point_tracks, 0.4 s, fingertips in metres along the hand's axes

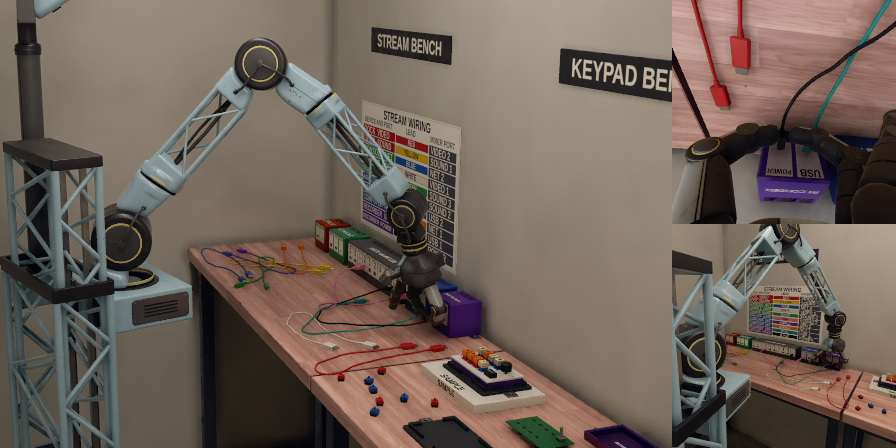R 219 226 2467, 21 93 31, -40 -21 89, 10, tips 0 -18 158, 30 125 157, 0 16 160, -30 124 157. Base. Camera 818, 1 -97 -23
0: (418.8, 272.5, 2.430)
1: (431.2, 320.9, 2.454)
2: (425.0, 317.2, 2.481)
3 thumb: (0.000, -0.018, 0.158)
4 index: (0.030, 0.125, 0.157)
5 middle: (0.000, 0.016, 0.160)
6 ring: (-0.030, 0.124, 0.157)
base: (0.000, 0.000, 0.000)

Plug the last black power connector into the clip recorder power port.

0: (419.5, 271.6, 2.431)
1: (429.3, 320.7, 2.454)
2: (423.3, 316.8, 2.481)
3 thumb: (0.000, -0.017, 0.158)
4 index: (0.030, 0.125, 0.158)
5 middle: (0.000, 0.015, 0.160)
